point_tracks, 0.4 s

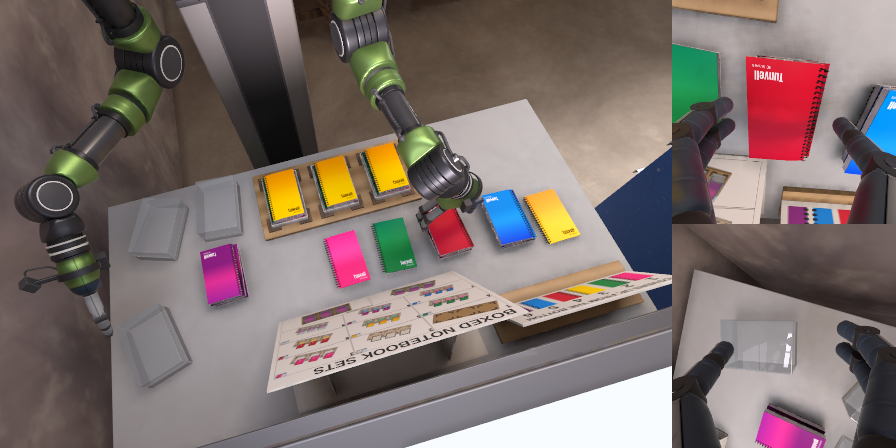R -465 162 747, -14 71 69, -60 -62 51, 102, tips 0 -60 146, 12 59 147, -12 59 146. L 256 -19 882, 6 41 91, 96 -29 6, 98, tips 0 58 145, 12 -57 147, -12 -57 147. Base. Camera 881, -6 -40 -91
0: (77.4, 266.9, 0.665)
1: (106.2, 329.3, 0.716)
2: (89.0, 284.0, 0.778)
3: (0.000, -0.060, 0.146)
4: (0.012, 0.059, 0.147)
5: (-0.012, 0.059, 0.146)
10: (458.1, 189.6, 0.772)
11: (469.7, 207.7, 0.885)
12: (421.9, 222.2, 0.878)
13: (0.000, 0.058, 0.145)
14: (0.012, -0.057, 0.147)
15: (-0.012, -0.057, 0.147)
base: (0.000, 0.000, 0.000)

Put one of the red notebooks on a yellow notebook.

0: (77.3, 267.1, 0.665)
1: (106.1, 329.5, 0.716)
2: (88.9, 284.0, 0.779)
3: (0.000, -0.060, 0.145)
5: (-0.012, 0.060, 0.146)
10: (456.2, 198.1, 0.794)
11: (468.1, 214.6, 0.907)
12: (421.1, 228.7, 0.900)
